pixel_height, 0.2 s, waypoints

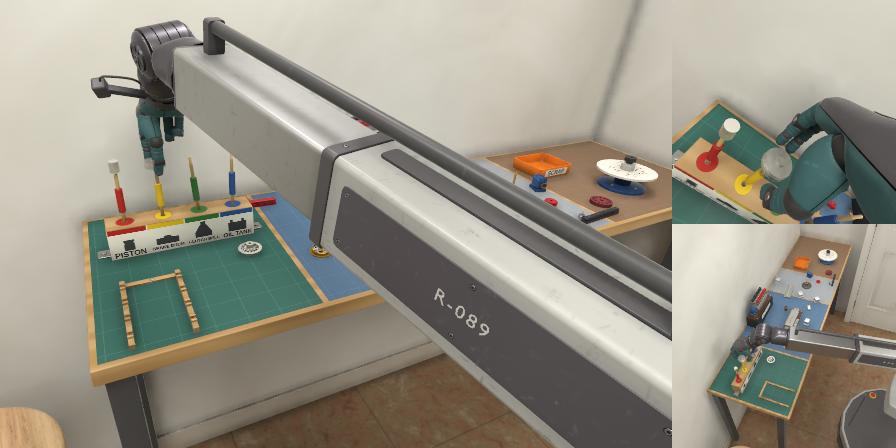R -300 307 762, -5 100 0, -44 -2 90, 46, tips 15 16 122, 23 77 123, 7 77 123, -8 30 71, -18 31 63. Base. Camera 475, 2 48 88, 100 -4 0

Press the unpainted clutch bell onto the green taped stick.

R154159168500500500499t500501500i500501500m500501500r500501504l500501506 B500500500
